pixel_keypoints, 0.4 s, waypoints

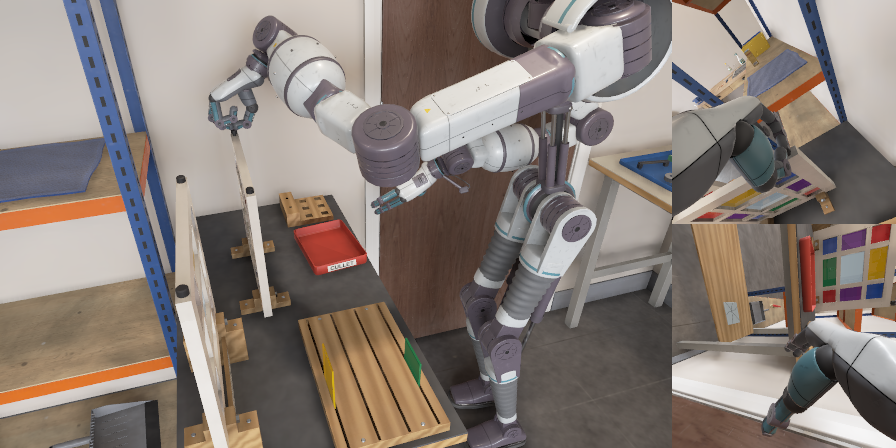R 189 -75 1615, -42 29 86, -78 37 -51, 119, tips 21 -14 152, 30 130 154, 6 130 154. L -259 -233 1249, -1 86 52, 96 -13 23, 0, tips 24 -49 130, 31 -65 133, 9 -54 84. Base. Camera 774, -4 -85 -53

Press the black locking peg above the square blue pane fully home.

R577445500t500500500i500500500m500500500 L394302508403371508394372507t500502503i497497503m500500508 B500500500
